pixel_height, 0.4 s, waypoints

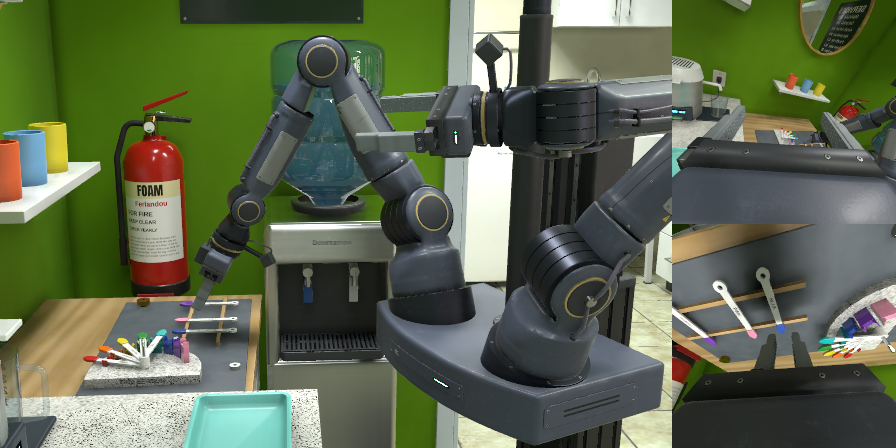R -275 511 1449, -44 90 2, -4 0 -100, 22. L 53 100 953, -94 7 33, 30 -29 91, 110. Base. Camera 600, 0 24 97, 100 0 0

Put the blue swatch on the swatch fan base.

R205313057499486498500 L378121500500500500500 B500500500
